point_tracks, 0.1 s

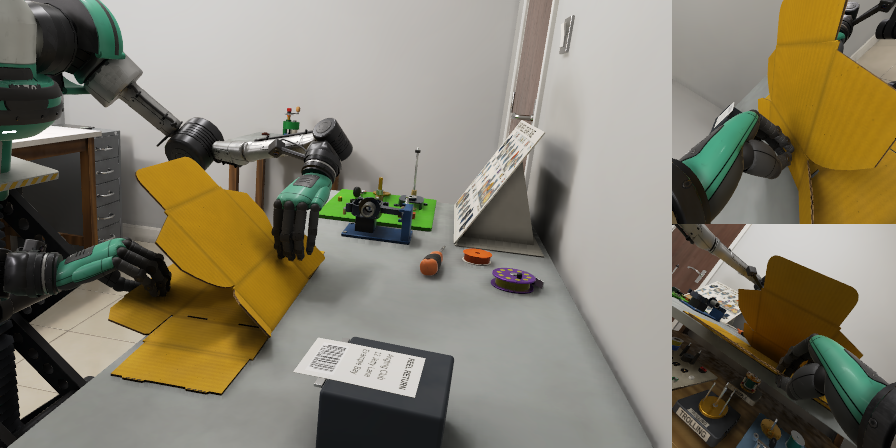R -270 96 844, 72 57 40, 65 -76 -10, 0, tips 15 43 123, 21 57 125, 4 58 124, -13 55 121, -28 55 109. L -81 45 918, -13 99 9, 35 -4 93, 0, tips 14 -41 122, 22 -51 125, 4 -51 125, -12 -51 121, -27 -53 110. Base. Camera 344, 8 -96 -26
0: (85.8, 242.7, 0.796)
1: (153.0, 291.1, 0.845)
2: (161.0, 281.4, 0.843)
3: (0.015, 0.043, 0.123)
4: (0.021, 0.057, 0.125)
5: (0.004, 0.058, 0.124)
6: (-0.013, 0.055, 0.121)
7: (-0.028, 0.055, 0.109)
10: (294.7, 178.0, 0.907)
11: (288.6, 249.7, 0.928)
12: (283.3, 250.8, 0.909)
13: (0.014, -0.041, 0.122)
14: (0.022, -0.051, 0.125)
15: (0.004, -0.051, 0.125)
16: (-0.012, -0.051, 0.121)
17: (-0.027, -0.053, 0.110)
base: (0.000, 0.000, 0.000)

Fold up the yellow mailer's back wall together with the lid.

0: (93.6, 235.6, 0.789)
1: (154.4, 289.7, 0.842)
2: (163.7, 281.0, 0.841)
3: (0.020, 0.073, 0.107)
4: (0.020, 0.040, 0.118)
5: (0.005, 0.045, 0.119)
6: (-0.012, 0.050, 0.119)
10: (302.1, 175.1, 0.904)
11: (295.5, 247.3, 0.923)
12: (290.4, 248.2, 0.904)
13: (0.018, -0.071, 0.107)
14: (0.020, -0.035, 0.117)
15: (0.005, -0.043, 0.120)
16: (-0.012, -0.052, 0.121)
